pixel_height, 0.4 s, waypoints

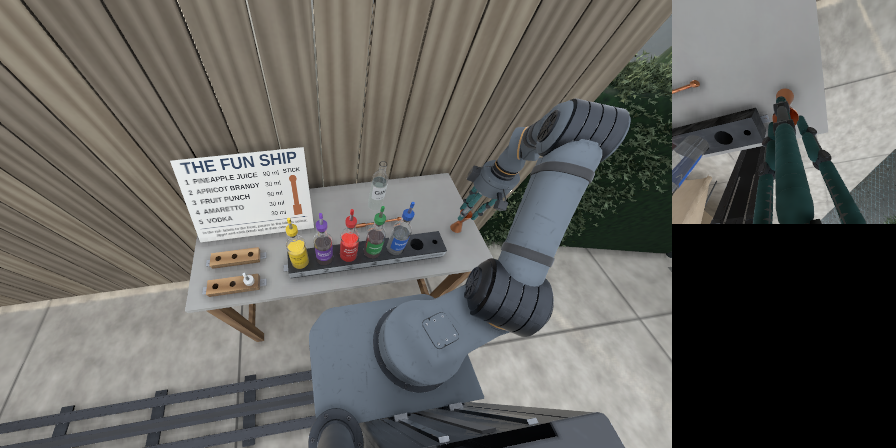R 446 723 509, -8 100 0, 81 6 58, 39. Camera 840, 0 84 54, 100 0 0

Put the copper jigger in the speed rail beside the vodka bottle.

R455211166500500500490
